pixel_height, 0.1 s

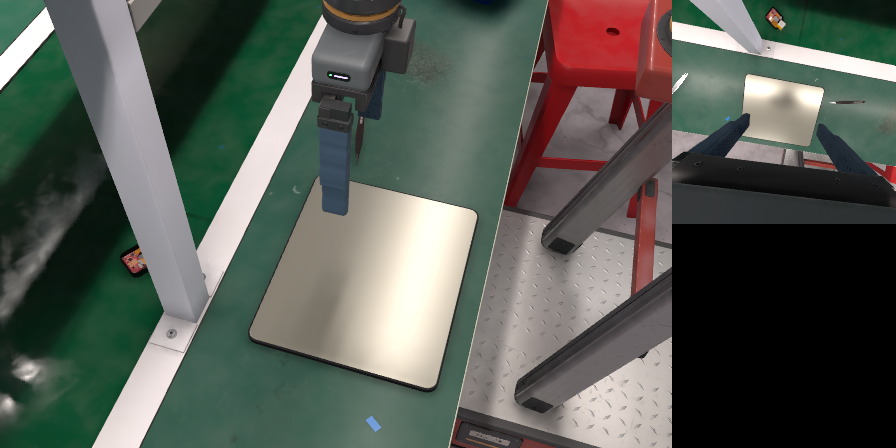R 16 520 487, -2 100 0, 27 1 96, 124. Camera 716, 0 80 61, 100 0 0

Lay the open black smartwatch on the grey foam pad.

R335161179499490508472
